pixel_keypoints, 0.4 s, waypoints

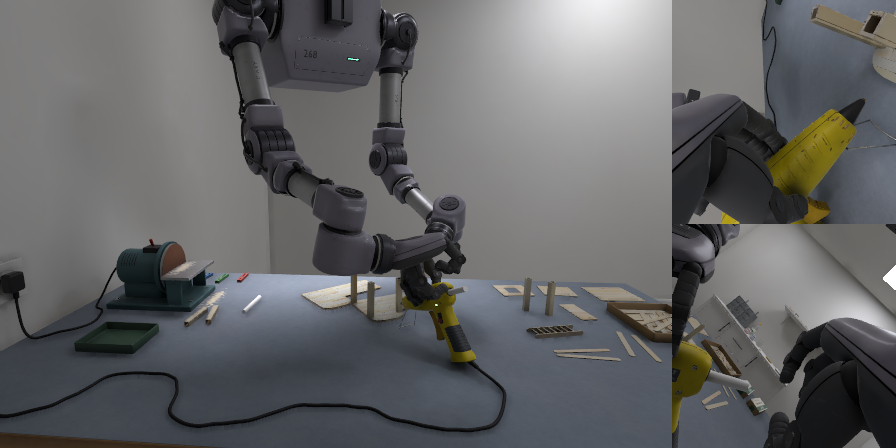R 206 101 683, 71 69 13, 66 -72 22, 16, tips 16 25 109, 23 68 110, 5 44 74, -11 40 66, -27 38 59. L 188 155 823, 13 89 -43, 95 1 30, 30, tips 16 -24 124, 22 -68 126, 5 -68 125, -13 -68 121, -32 -66 109. Base. Camera 400, 0 -98 -19

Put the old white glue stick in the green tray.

R580521548619602546632576546t500499500i500501500m500500500r500500501l500500500 L576530501596608498581609503t504469489i499517495m500508497r500503499l498502500 B499499500
